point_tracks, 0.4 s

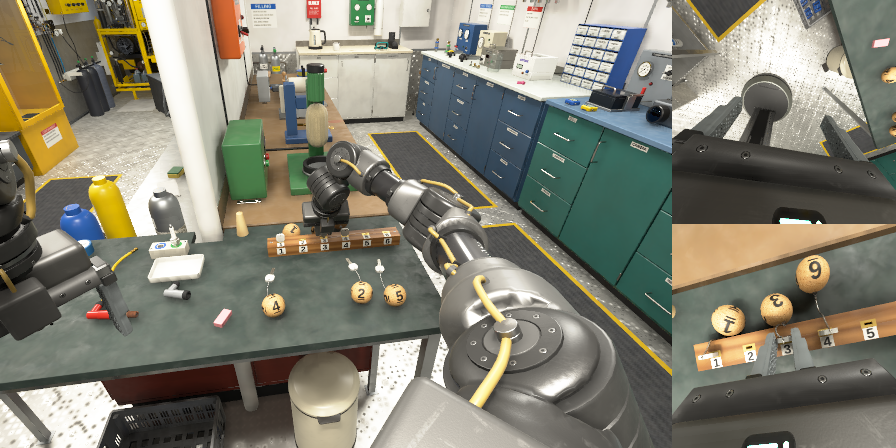R -33 17 947, -8 46 89, 99 -8 13, 21. L -271 135 346, 0 84 55, 59 -44 68, 110. Camera 588, 0 -84 -55
0: (325.0, 207.2, 0.840)
1: (315.0, 230.1, 0.944)
2: (330.2, 228.8, 0.949)
10: (-6.0, 266.2, 0.281)
11: (124.4, 319.3, 0.390)
12: (-26.6, 414.3, 0.302)

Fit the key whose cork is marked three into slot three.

0: (325.2, 210.0, 0.845)
1: (319.1, 232.1, 0.950)
2: (326.5, 231.5, 0.952)
10: (-5.6, 266.0, 0.281)
11: (124.6, 319.1, 0.391)
12: (-26.1, 413.9, 0.303)
